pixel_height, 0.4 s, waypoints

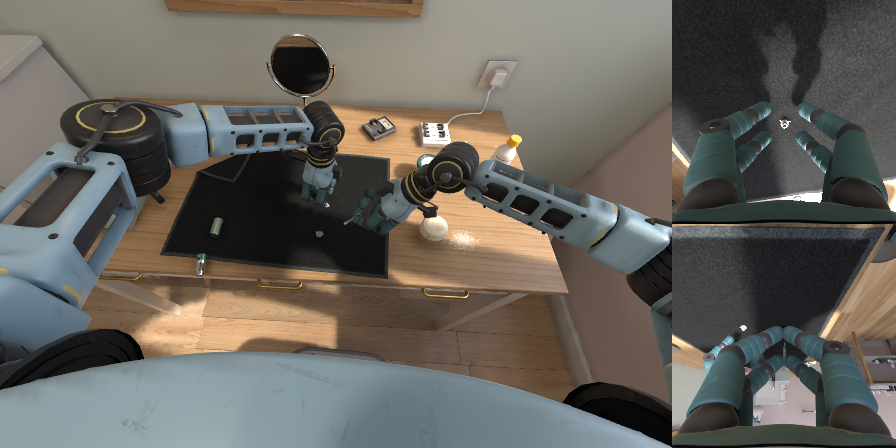R 63 517 307, -56 82 5, -10 0 -100, 0, tips 19 -7 131, 19 6 130, -19 8 131, -19 -8 131. L -42 571 412, -7 100 2, 37 1 93, 28, tips 19 22 131, 19 -22 131, -19 -22 131, -19 22 131. Base. Head 6 60. Camera 618, 0 87 49, 100 0 0

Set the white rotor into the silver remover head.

R364218101t500502499i500497499m500495499r500505499 L319195037501507499494t500497499i500505498m500505499r500495498 B500500500
